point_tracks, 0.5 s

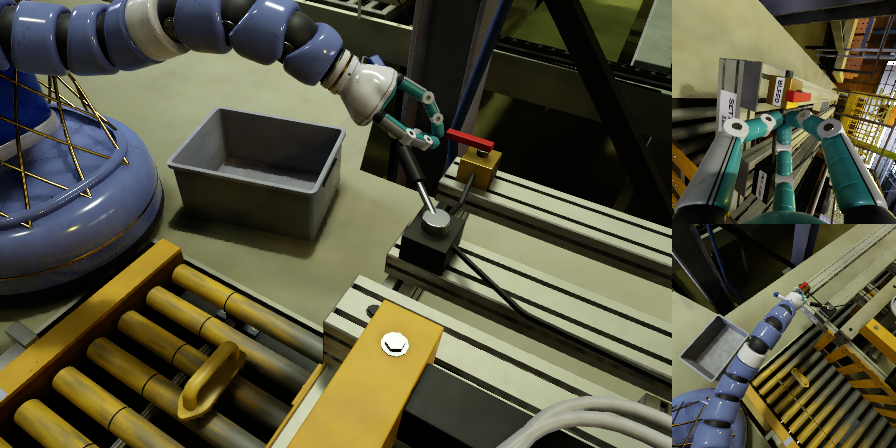R 141 -130 731, 82 50 26, 37 -13 -92, 4, tips 0 -10 146, 9 5 147, -8 5 147. Camera 935, 2 -72 -69
0: (364.2, 89.2, 0.700)
1: (425.1, 137.8, 0.742)
2: (433.8, 133.1, 0.720)
3: (0.000, -0.010, 0.146)
4: (0.009, 0.005, 0.147)
5: (-0.008, 0.005, 0.147)

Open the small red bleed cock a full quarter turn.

0: (365.4, 88.9, 0.697)
1: (426.6, 137.4, 0.739)
2: (435.3, 132.8, 0.718)
4: (0.008, 0.005, 0.147)
